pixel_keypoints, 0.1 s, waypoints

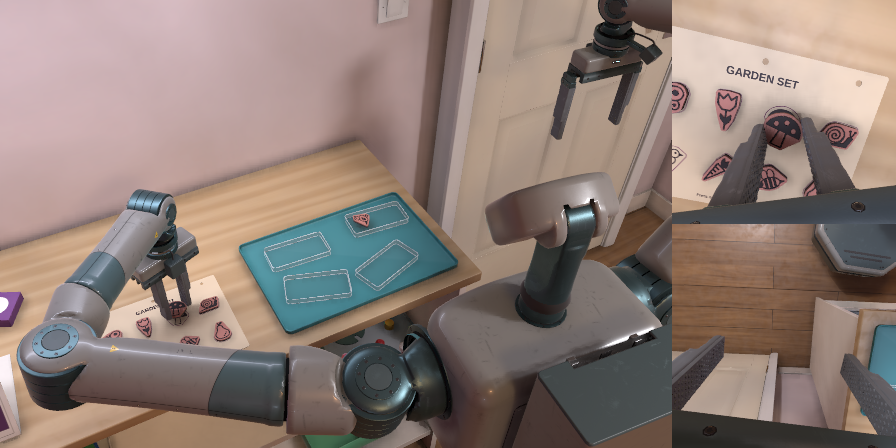R 501 -200 1321, 0 73 68, -93 25 -26, 128. L -325 166 1343, 0 73 68, 66 -51 55, 39. Base. Camera 1073, 0 -73 -68

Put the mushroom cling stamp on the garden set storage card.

R764271500 L331568509350618506332638510 B500500500
